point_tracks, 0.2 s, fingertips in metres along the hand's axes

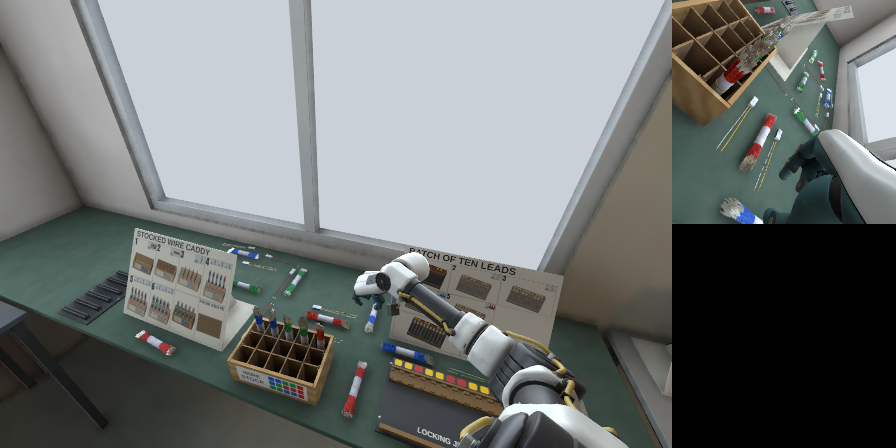R 96 238 853, 11 70 71, -93 -17 31, 19, tips 15 23 125, 15 71 125, 6 43 74, -10 40 66, -22 39 59. Base. Head -40 32. Camera 1573, 0 -85 -53
0: (366.1, 280.8, 0.768)
1: (373.8, 305.2, 0.847)
2: (361.0, 301.8, 0.859)
3 thumb: (0.015, 0.023, 0.125)
4 index: (0.015, 0.071, 0.125)
5 middle: (0.006, 0.043, 0.074)
6 ring: (-0.010, 0.040, 0.066)
7 little: (-0.022, 0.039, 0.059)
base: (0.000, 0.000, 0.000)
head: (-0.700, 0.551)

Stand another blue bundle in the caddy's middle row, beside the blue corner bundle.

0: (368.8, 282.3, 0.772)
1: (375.7, 306.0, 0.852)
2: (362.8, 302.6, 0.863)
3 thumb: (0.015, 0.024, 0.125)
5 middle: (0.006, 0.044, 0.074)
7 little: (-0.021, 0.039, 0.059)
head: (-0.698, 0.551)
